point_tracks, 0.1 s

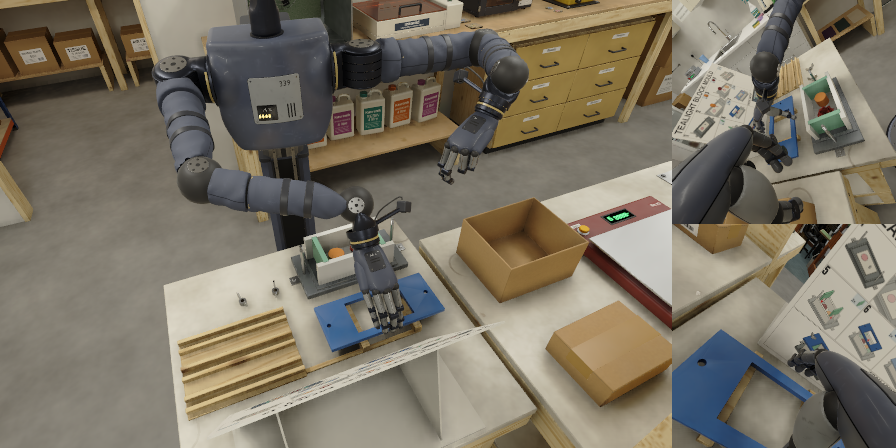R 99 165 895, 4 74 67, 36 61 -70, 96, tips 15 -21 118, 21 114 120, 4 115 121, -12 116 117, -28 112 96. L 267 -115 937, 4 75 66, 76 -45 46, 37, tips 15 -21 125, 23 -73 125, 6 -73 125, -10 -40 66, -22 -39 60. Base. Camera 774, -4 -74 -67
0: (383.3, 262.1, 0.815)
1: (370.1, 281.0, 0.936)
2: (394.0, 321.5, 0.854)
3: (0.015, -0.021, 0.118)
4: (0.021, 0.114, 0.120)
5: (0.004, 0.115, 0.121)
6: (-0.012, 0.116, 0.117)
7: (-0.028, 0.112, 0.096)
10: (463.6, 122.6, 0.858)
11: (462.7, 166.3, 0.951)
12: (446.5, 176.4, 0.924)
13: (0.015, -0.021, 0.125)
14: (0.023, -0.073, 0.125)
15: (0.006, -0.073, 0.125)
16: (-0.010, -0.040, 0.066)
17: (-0.022, -0.039, 0.060)
base: (0.000, 0.000, 0.000)

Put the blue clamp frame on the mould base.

0: (382.8, 267.7, 0.826)
1: (369.9, 285.7, 0.947)
2: (393.5, 326.1, 0.865)
4: (0.021, 0.108, 0.123)
5: (0.004, 0.109, 0.124)
6: (-0.012, 0.109, 0.121)
7: (-0.028, 0.106, 0.101)
10: (463.6, 122.6, 0.858)
11: (462.6, 166.3, 0.951)
12: (446.5, 176.3, 0.924)
13: (0.015, -0.021, 0.124)
16: (-0.010, -0.041, 0.065)
17: (-0.021, -0.039, 0.060)
